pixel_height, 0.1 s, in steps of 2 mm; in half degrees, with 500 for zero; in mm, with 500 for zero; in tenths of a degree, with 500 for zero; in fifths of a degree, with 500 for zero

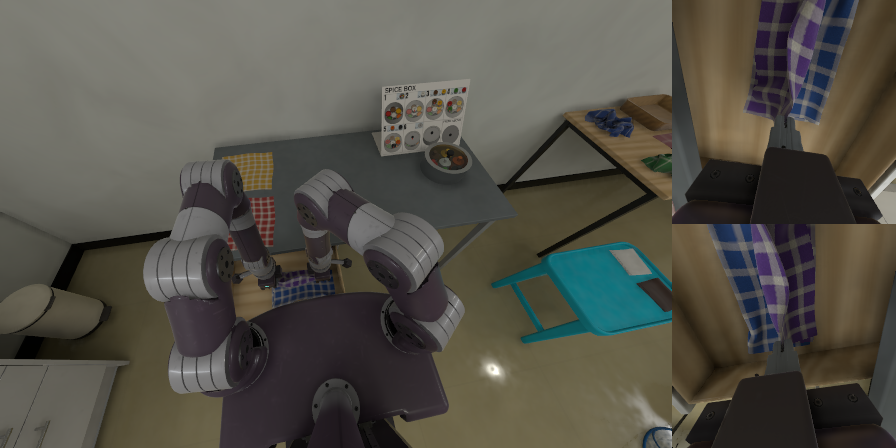R -51 816 280, -1 100 1, -17 -1 99, 2. L -227 815 254, 0 100 -1, 17 -1 -98, 2. Base. Head -10 58. Camera 1585, 0 85 53, 100 0 0

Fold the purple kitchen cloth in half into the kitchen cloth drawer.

R322279379500500500498 L274286380500500500498 B500500500
